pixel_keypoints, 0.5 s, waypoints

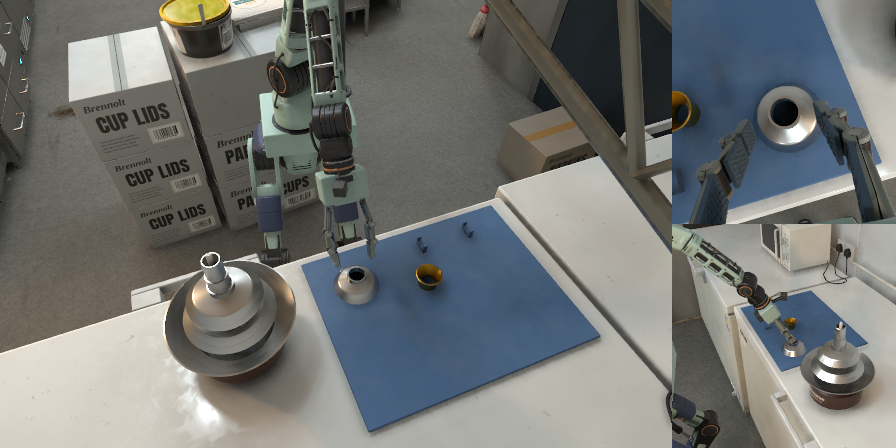R 37 61 971, 16 93 33, -96 23 -16, 66. Base. Camera 870, -2 -66 -75

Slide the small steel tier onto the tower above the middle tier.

R511492510537562509502575510 B500500500
